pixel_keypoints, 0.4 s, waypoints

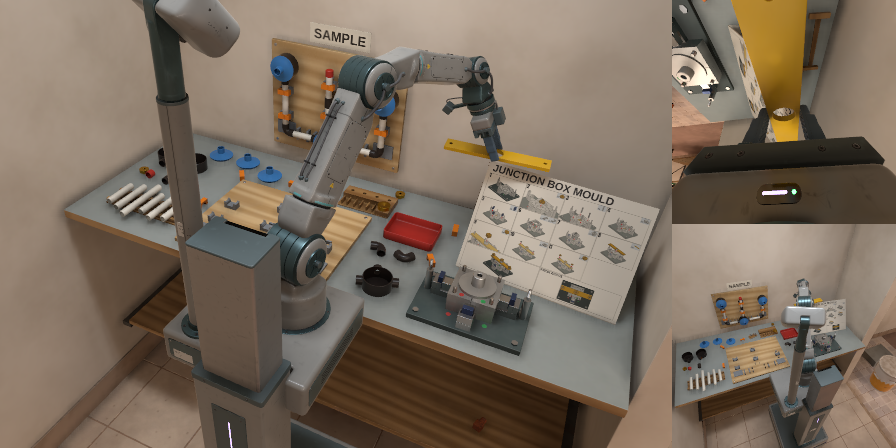R 415 -189 1505, 39 80 45, 37 -59 72, 44. Base. Camera 1868, 4 -81 -58

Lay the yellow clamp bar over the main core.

R643376425654451426659433424 B500500500
